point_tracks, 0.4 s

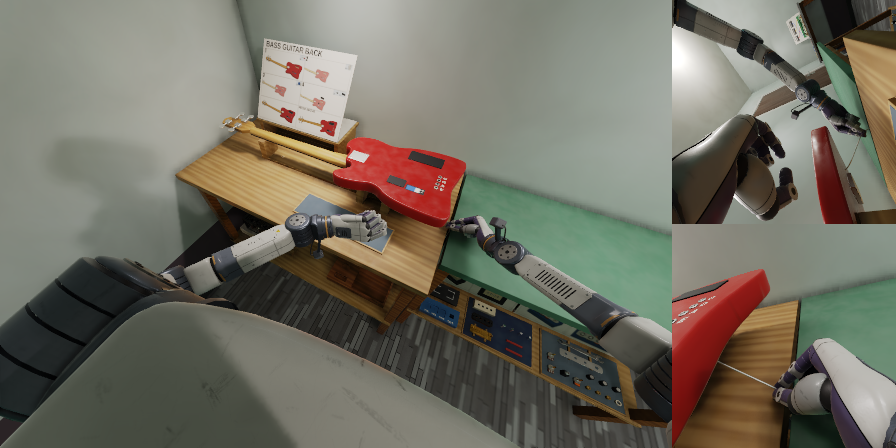R 394 5 769, -63 -3 78, 62 -63 47, 0, tips 15 42 125, 17 51 126, 7 45 63, -10 43 56, -22 42 51. L 122 -18 627, 77 -46 44, -63 -43 65, 5, tips 17 -32 106, 18 -61 108, 7 -44 74, -10 -40 66, -22 -39 59. Base. Head 26 53. Camera 1440, 0 -60 -80
0: (490.6, 225.8, 0.675)
1: (448.6, 226.2, 0.764)
2: (450.8, 222.5, 0.773)
3: (0.015, 0.042, 0.125)
4: (0.017, 0.051, 0.126)
5: (0.007, 0.045, 0.063)
6: (-0.010, 0.043, 0.056)
7: (-0.022, 0.042, 0.051)
10: (346.5, 237.7, 0.573)
11: (375.1, 214.9, 0.635)
12: (381.9, 218.5, 0.619)
13: (0.017, -0.032, 0.106)
14: (0.018, -0.061, 0.108)
15: (0.007, -0.044, 0.074)
16: (-0.010, -0.040, 0.066)
17: (-0.022, -0.039, 0.059)
base: (0.000, 0.000, 0.000)
head: (0.453, 0.925)

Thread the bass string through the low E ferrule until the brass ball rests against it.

0: (490.9, 226.3, 0.676)
1: (448.6, 227.4, 0.763)
2: (451.5, 222.4, 0.776)
3: (0.015, 0.029, 0.125)
4: (0.015, 0.065, 0.126)
5: (0.007, 0.042, 0.072)
6: (-0.010, 0.041, 0.063)
7: (-0.021, 0.040, 0.056)
10: (346.6, 237.7, 0.573)
11: (375.1, 214.8, 0.635)
12: (382.0, 218.6, 0.619)
13: (0.017, -0.032, 0.107)
14: (0.018, -0.061, 0.107)
16: (-0.010, -0.040, 0.065)
17: (-0.021, -0.039, 0.059)
head: (0.451, 0.925)
